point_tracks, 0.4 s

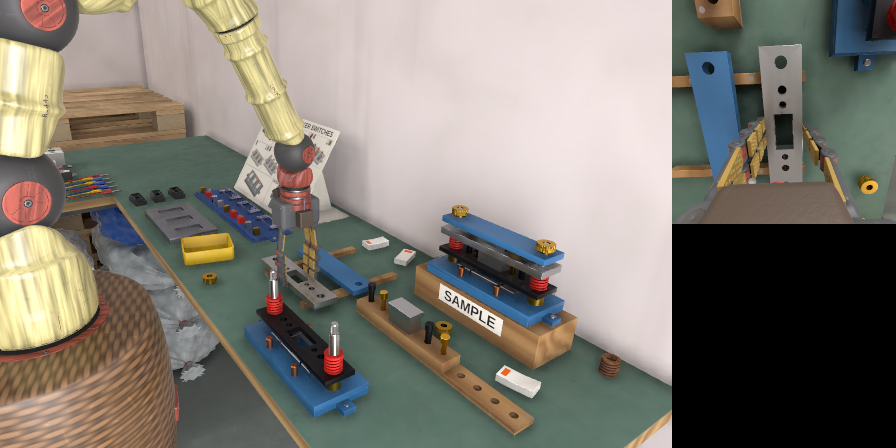R -87 111 1127, -1 92 38, -83 20 -52, 55. Base. Camera 570, 2 -92 -38
0: (294.9, 222.8, 1.081)
1: (310.4, 268.7, 1.146)
2: (280.8, 277.3, 1.107)
base: (0.000, 0.000, 0.000)

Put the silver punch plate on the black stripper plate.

0: (294.8, 191.0, 1.032)
1: (308.8, 241.3, 1.095)
2: (282.4, 248.1, 1.061)
